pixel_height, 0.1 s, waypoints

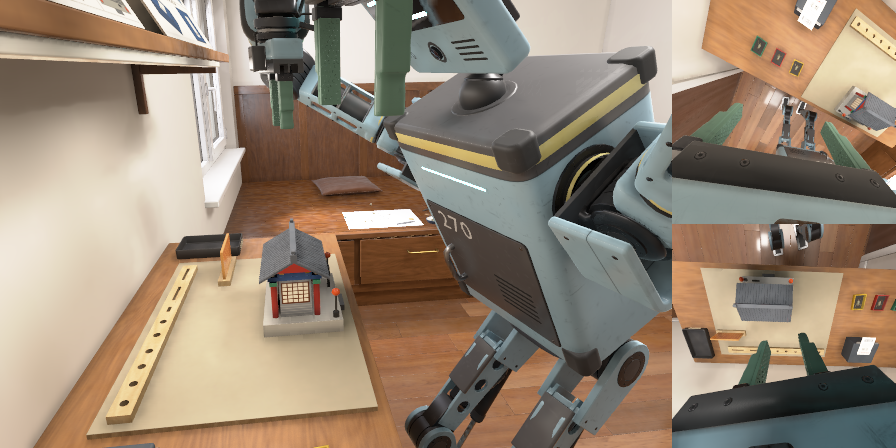R -89 77 732, 0 100 0, 37 0 -93, 40. L 15 20 374, 0 100 0, -37 0 93, 110. Base. Camera 478, -1 34 94, 100 2 0

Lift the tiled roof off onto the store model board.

R283122395500506500500 L355091460500500500500 B499500500
